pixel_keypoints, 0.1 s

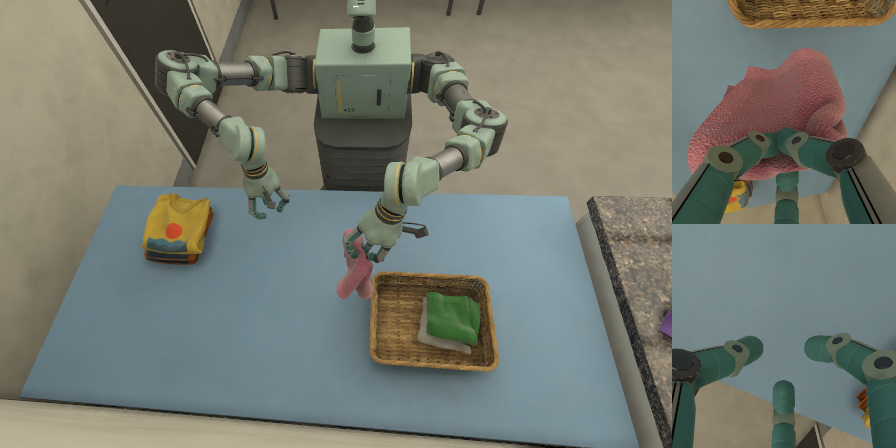R -185 -45 993, 6 56 82, -99 -3 10, 36, tips 0 -26 146, 23 13 146, -23 13 146. L 68 72 836, -25 62 74, 44 76 -48, 6, tips 0 1 145, -1 -8 147, -22 -9 144. Base. Camera 1835, -7 -49 -87

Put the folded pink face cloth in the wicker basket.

R423431500444475500422474500t500500500i500500500m500500500 L561509488547569481535540499t500471477i466528459m531515479 B500500500
